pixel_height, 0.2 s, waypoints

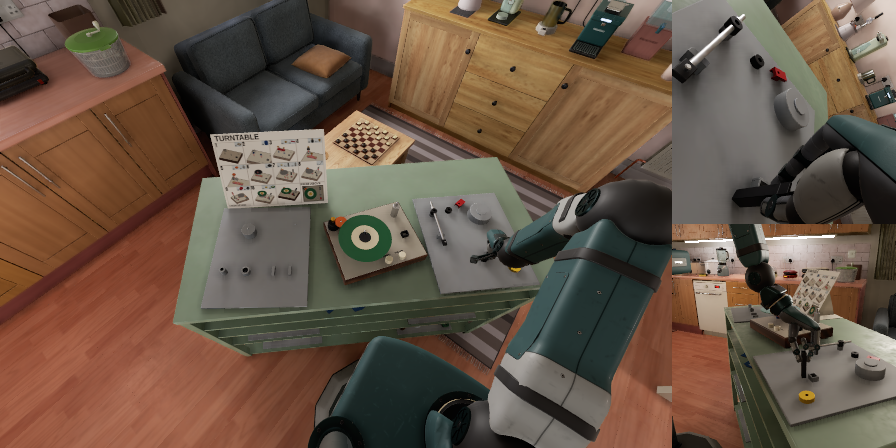R 513 836 411, 27 96 -6, 22 0 98, 1, tips 15 34 125, 16 57 126, 6 44 73. Base. Head 32 58. Camera 903, 0 85 53, 100 0 0

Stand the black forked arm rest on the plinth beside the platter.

R490252067500500500499t501509498i501492498m500500497 E501500
